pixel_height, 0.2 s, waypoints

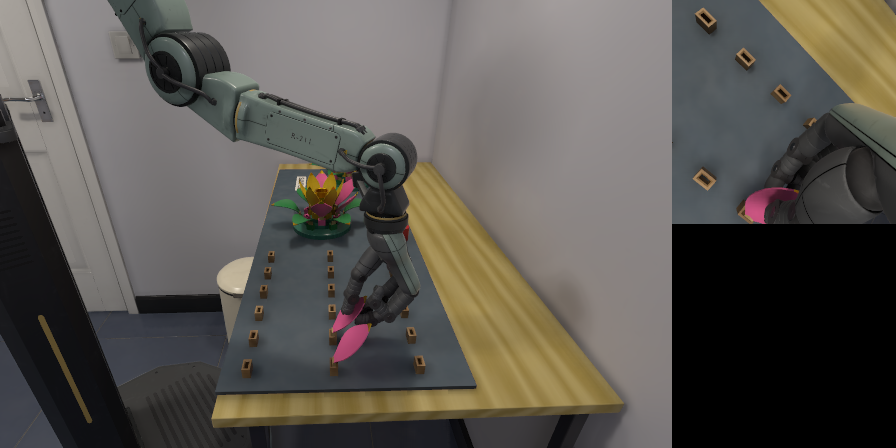R 36 430 500, -58 80 -14, 80 59 5, 4, tips 20 45 149, 31 68 151, 8 69 150, -13 48 80. Base. Camera 509, 0 47 88, 100 0 0

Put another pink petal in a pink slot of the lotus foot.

R355308079500500500496t500505499i499494499m500495500r500500500 B500500500
